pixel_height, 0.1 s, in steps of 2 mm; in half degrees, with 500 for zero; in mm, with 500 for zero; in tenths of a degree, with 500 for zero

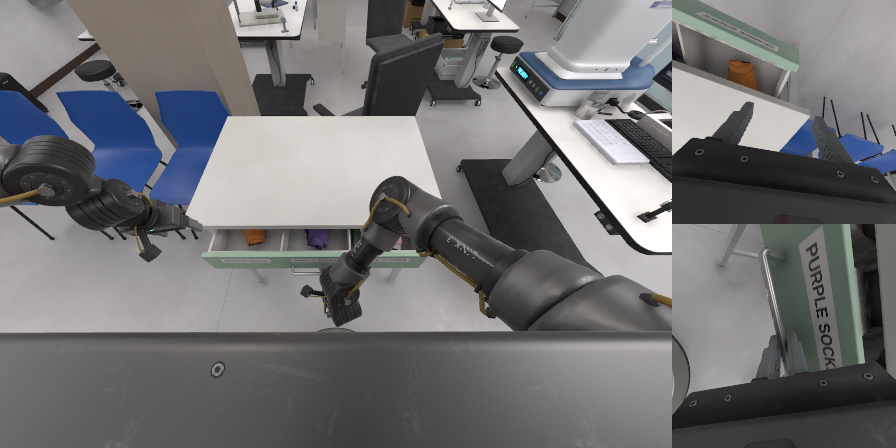R -44 733 267, -31 66 68, -1 -72 69, 11. L -412 511 305, -5 95 32, -98 0 -18, 80. Base. Camera 1432, 0 85 53, 100 0 0

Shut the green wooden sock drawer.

R323266349500501499489 L180229460
